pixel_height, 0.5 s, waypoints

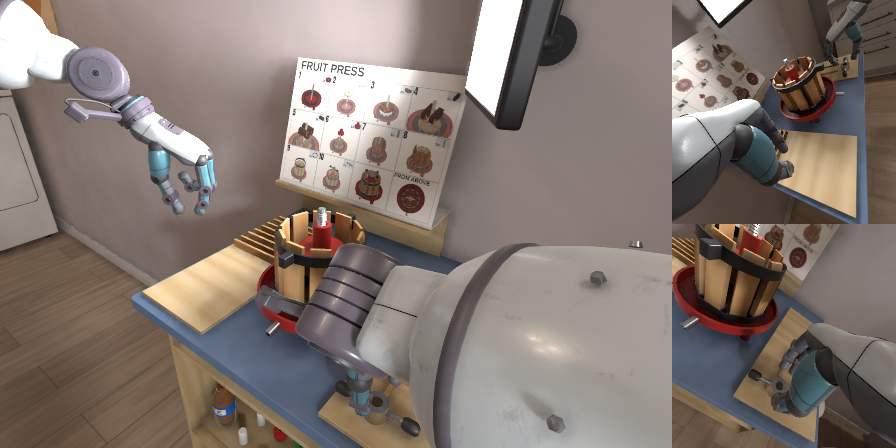R 72 422 345, -1 100 0, 54 0 84, 44, tips 21 26 153, 30 90 154, 6 91 154. L -264 314 647, 1 100 0, -100 1 -8, 6, tips 21 -39 153, 23 -77 155, 9 -54 93. Base. Camera 489, 2 47 88, 100 -5 0

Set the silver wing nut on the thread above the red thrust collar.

R374393048500500500502t500498500i500501500m500501500 L188204175500500500499t500500500i500500500m500500500 B500500500
